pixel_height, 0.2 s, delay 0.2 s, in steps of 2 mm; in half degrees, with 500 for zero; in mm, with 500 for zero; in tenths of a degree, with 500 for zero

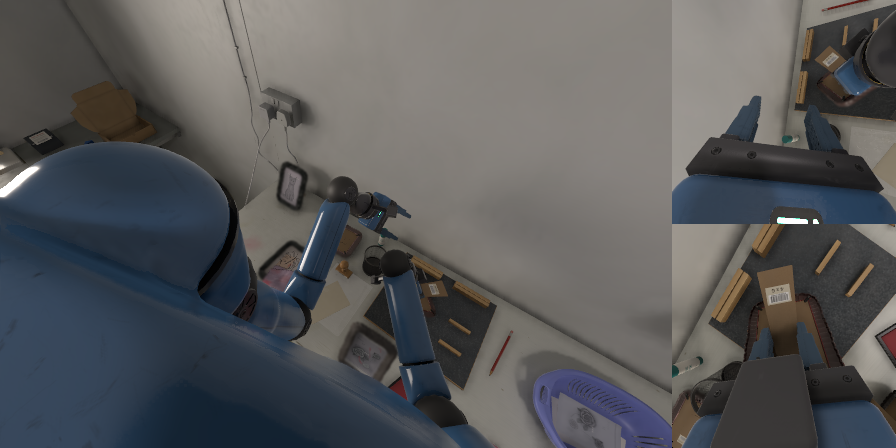R 253 771 303, 48 88 6, 13 0 -99, 36. L 182 606 430, 74 67 3, -49 58 -65, 62. Base. Camera 1746, 0 81 58, 100 0 0

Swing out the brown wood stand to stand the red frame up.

R417287496499529535491 L398225570 B500500500
